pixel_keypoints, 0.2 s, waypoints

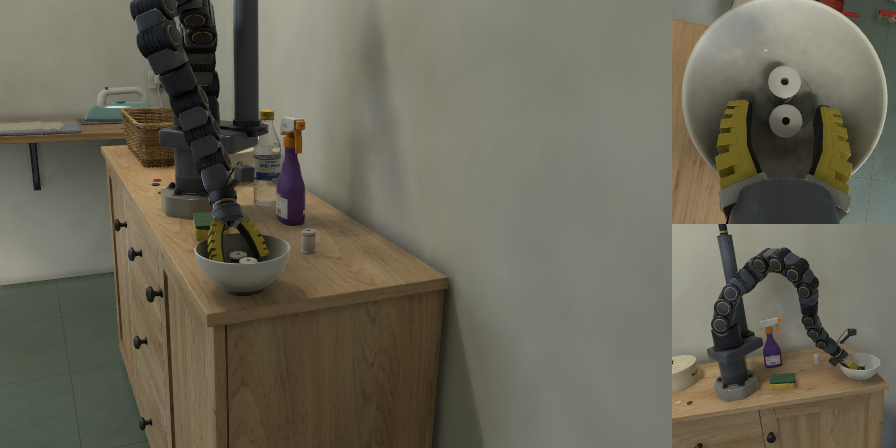R -156 52 1069, 31 89 -35, -87 11 -48, 53. Camera 412, 3 -96 -29

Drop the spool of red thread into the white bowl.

R385446498423539498383547500
